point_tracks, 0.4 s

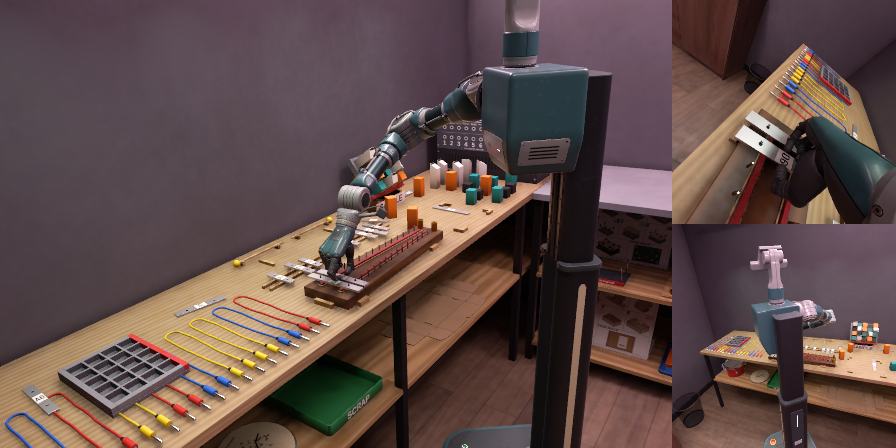R 17 148 1441, 10 95 30, -61 30 -73, 11, tips 18 29 106, 18 64 108, 6 45 63, -10 43 56, -22 42 51. Base. Camera 670, -6 -94 -34
0: (337.2, 236.0, 1.405)
1: (344.9, 275.7, 1.453)
2: (338.0, 279.9, 1.430)
3: (0.018, 0.029, 0.106)
4: (0.018, 0.064, 0.108)
5: (0.006, 0.045, 0.063)
6: (-0.010, 0.043, 0.056)
7: (-0.022, 0.042, 0.051)
base: (0.000, 0.000, 0.000)

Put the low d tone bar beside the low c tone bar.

0: (336.9, 234.0, 1.402)
1: (345.2, 273.4, 1.453)
2: (336.5, 278.7, 1.424)
3: (0.017, 0.023, 0.107)
4: (0.017, 0.072, 0.108)
5: (0.006, 0.043, 0.068)
6: (-0.010, 0.041, 0.060)
7: (-0.021, 0.040, 0.053)
